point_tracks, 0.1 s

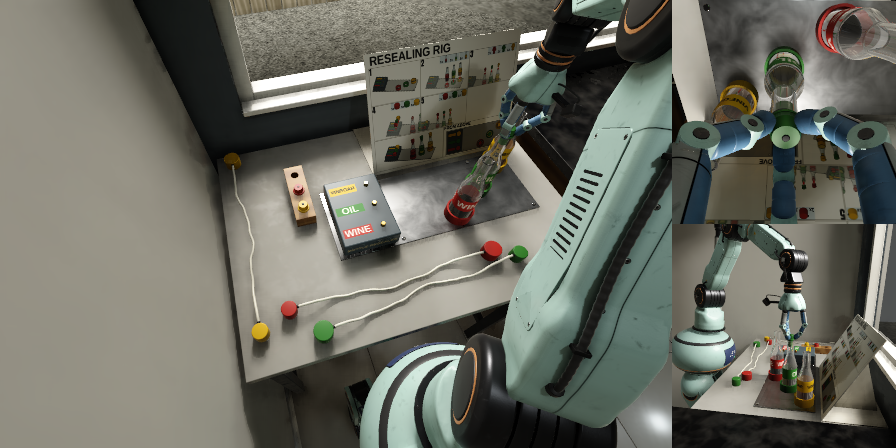R 376 -206 686, 0 52 86, -97 -19 12, 18, tips 0 -16 146, 15 9 146, -15 8 146. Base. Head -17 59. Camera 698, 0 -52 -86
0: (540.5, 76.5, 0.583)
1: (519.1, 128.6, 0.684)
2: (501.0, 125.9, 0.688)
3: (0.000, -0.016, 0.146)
4: (0.015, 0.009, 0.146)
5: (-0.015, 0.008, 0.146)
base: (0.000, 0.000, 0.000)
head: (-0.289, 1.029)

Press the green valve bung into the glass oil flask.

0: (537.2, 81.7, 0.593)
1: (513.0, 131.8, 0.694)
2: (502.2, 130.2, 0.697)
3: (0.000, -0.003, 0.141)
4: (-0.001, -0.002, 0.137)
5: (0.000, 0.000, 0.138)
